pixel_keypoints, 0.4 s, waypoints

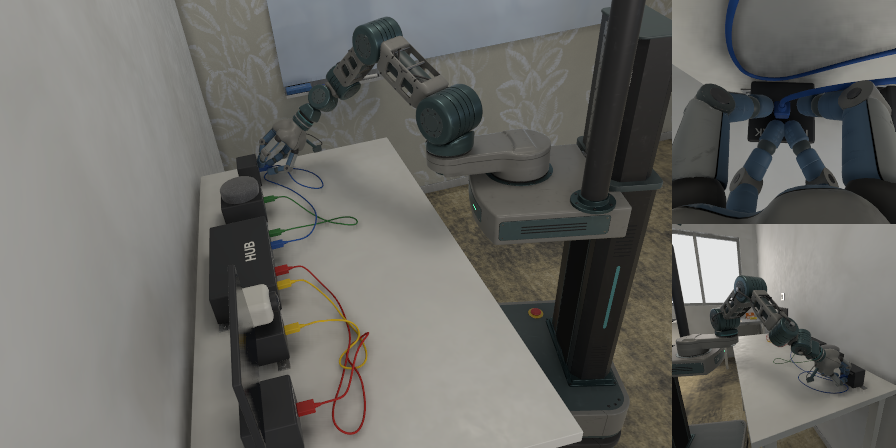R -214 -183 1566, -68 67 29, -35 6 -94, 21, tips 0 -28 156, 31 0 154, 0 12 158, -11 0 158. Base. Camera 778, -13 -81 -57

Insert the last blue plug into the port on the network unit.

R458361499434404496429403501t500502500i499500501m500500499r498500500 B500500501
